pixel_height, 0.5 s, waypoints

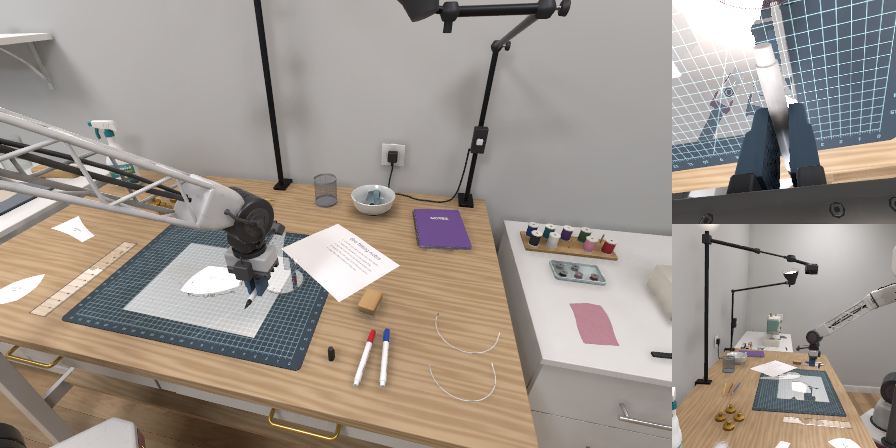R -193 532 566, 1 100 0, 96 -1 -27, 11. Camera 624, -2 55 84, 100 3 0

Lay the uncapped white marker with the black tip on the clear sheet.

R222283058501499501489
